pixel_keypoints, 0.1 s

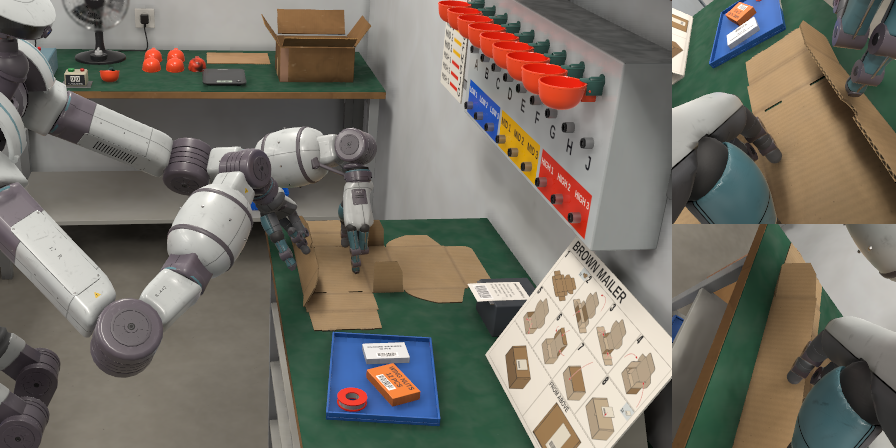R -85 67 1960, 42 90 13, 23 -25 94, 64, tips 22 2 153, 22 118 155, 9 55 93. L 36 69 2091, -7 85 51, -22 -52 83, 60, tips 22 -3 154, 22 -113 154, 9 -54 93. Base. Camera 952, 4 -91 -41

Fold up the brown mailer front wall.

R431472499449552501458538498t500500500i498498500m500500500 L518485500509533503518565501t500500500i502493500m500500500 B500500500
